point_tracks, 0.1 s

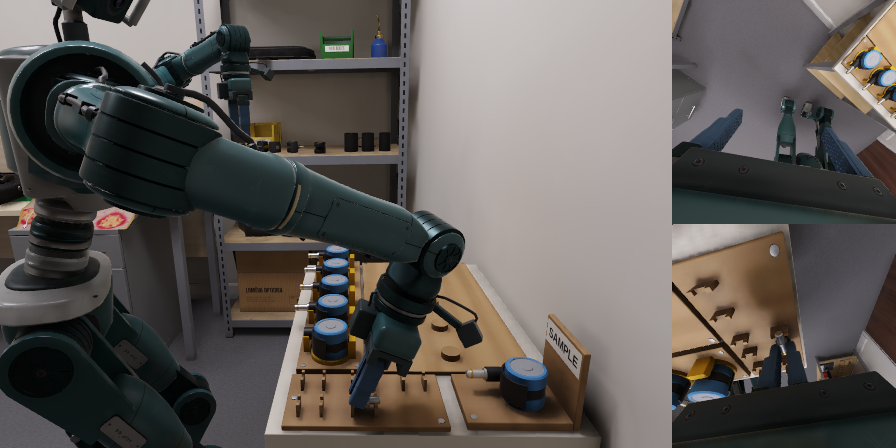R 29 208 564, -36 89 27, -3 28 -96, 9. L -232 -225 1104, 2 96 28, 39 25 -89, 110. Base. Camera 387, -2 -96 -28
0: (396.9, 309.7, 0.531)
1: (358.5, 383.7, 0.578)
2: (358.9, 398.8, 0.550)
10: (235.5, 78.4, 1.071)
11: (245.2, 132.2, 1.046)
12: (234.1, 128.6, 1.162)
base: (0.000, 0.000, 0.000)

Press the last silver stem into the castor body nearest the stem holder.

0: (396.0, 298.8, 0.530)
1: (357.7, 376.0, 0.572)
2: (357.9, 386.2, 0.553)
10: (235.6, 78.4, 1.071)
11: (245.3, 132.2, 1.046)
12: (234.2, 128.6, 1.162)
